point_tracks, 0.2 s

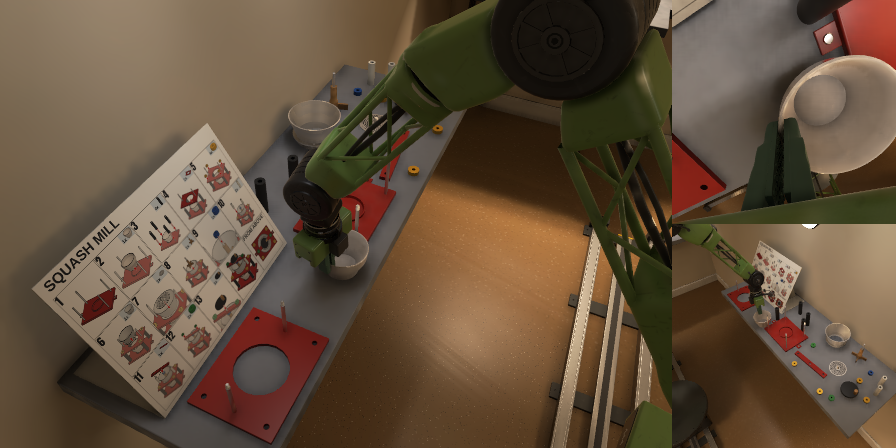R -16 89 1052, 5 63 77, 61 -63 47, 4. Base. Camera 855, 1 -70 -72
0: (322.1, 230.3, 0.959)
1: (322.7, 272.7, 1.047)
2: (330.3, 264.5, 1.058)
base: (0.000, 0.000, 0.000)

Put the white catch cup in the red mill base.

0: (322.2, 230.4, 0.959)
1: (323.3, 272.1, 1.048)
2: (329.8, 265.1, 1.057)
